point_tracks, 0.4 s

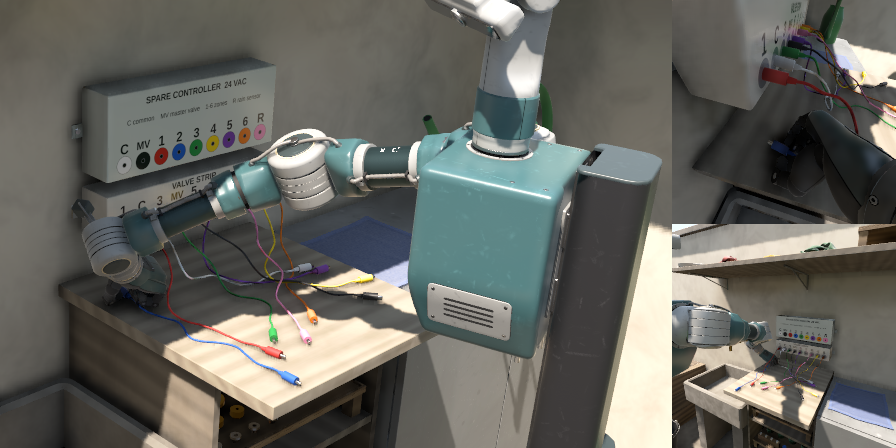R -359 129 1885, -41 66 63, 70 -22 68, 8, tips 18 30 106, 18 64 107, 6 43 74, -10 40 66, -21 39 60. Base. Camera 864, 9 -92 -38
0: (145.1, 253.4, 1.809)
1: (117.2, 300.8, 1.875)
2: (131.0, 296.3, 1.895)
3: (0.018, 0.030, 0.106)
4: (0.018, 0.064, 0.107)
5: (0.006, 0.043, 0.074)
6: (-0.010, 0.040, 0.066)
7: (-0.021, 0.039, 0.060)
base: (0.000, 0.000, 0.000)

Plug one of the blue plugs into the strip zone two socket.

0: (145.2, 254.4, 1.810)
1: (119.4, 301.1, 1.879)
2: (129.2, 298.0, 1.893)
3: (0.018, 0.035, 0.104)
4: (0.019, 0.058, 0.105)
5: (0.006, 0.043, 0.071)
6: (-0.010, 0.040, 0.063)
7: (-0.021, 0.039, 0.057)
